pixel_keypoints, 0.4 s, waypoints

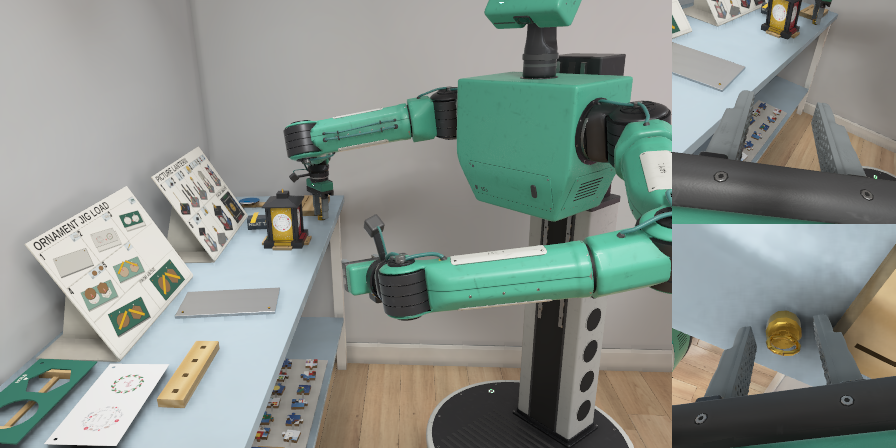R -52 -37 1975, 5 95 32, -51 -25 82, 46. L 46 71 1018, -26 -11 96, 96 -14 25, 47. Base. Camera 637, -5 -94 -33

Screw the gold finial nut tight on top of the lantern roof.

R482436501489488501480481501 L548577499541552499507562499 B500500500
